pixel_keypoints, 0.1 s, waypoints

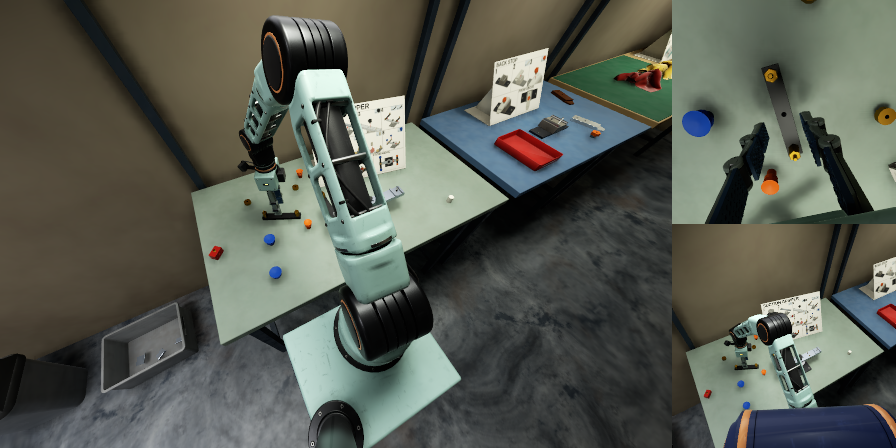R -214 -72 833, 0 57 82, -3 -82 57, 45. Base. Head -27 55. Camera 719, 0 -57 -82

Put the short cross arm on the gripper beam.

R435440516442484515444464514 B500500500 E504498
